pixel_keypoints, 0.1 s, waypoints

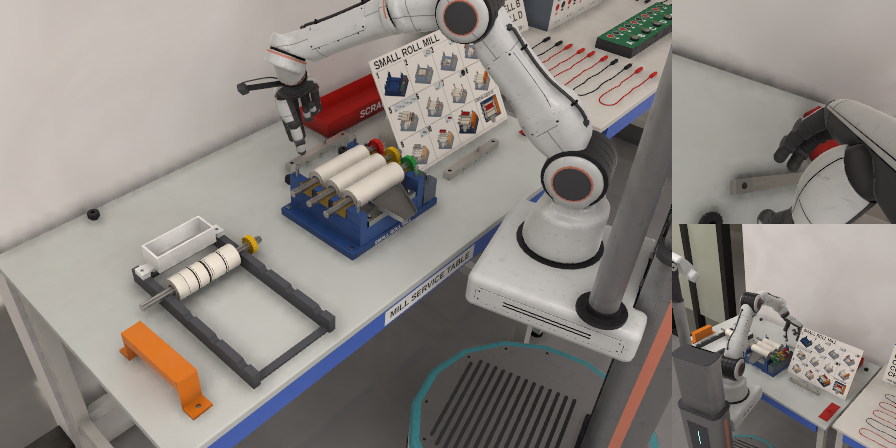R -93 -208 1668, 20 82 53, -17 -50 85, 63, tips 21 24 177, 34 108 178, 9 108 178, -14 57 94, -30 55 84. Base. Camera 1762, 0 -78 -63

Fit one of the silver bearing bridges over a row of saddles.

R455306501469379510462363499t500509500i500487500m500488500r500501499l501500500 B500499500
